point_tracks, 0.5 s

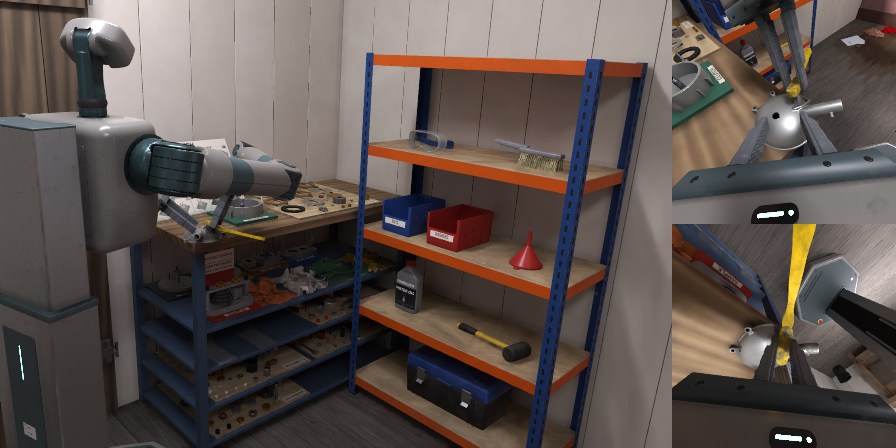R -407 2 1919, -40 92 2, -13 -4 -99, 21. L -488 5 1942, 73 62 29, 14 29 -95, 58. Base. Camera 1470, 4 -96 -28
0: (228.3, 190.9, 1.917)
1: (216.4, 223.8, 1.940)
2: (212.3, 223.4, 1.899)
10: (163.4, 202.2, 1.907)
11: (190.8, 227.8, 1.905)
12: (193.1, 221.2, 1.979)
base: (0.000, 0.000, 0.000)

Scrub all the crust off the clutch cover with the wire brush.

0: (231.0, 193.7, 1.917)
1: (218.4, 226.6, 1.930)
2: (216.3, 226.4, 1.909)
10: (164.0, 205.2, 1.911)
11: (190.9, 231.2, 1.909)
12: (193.0, 224.8, 1.983)
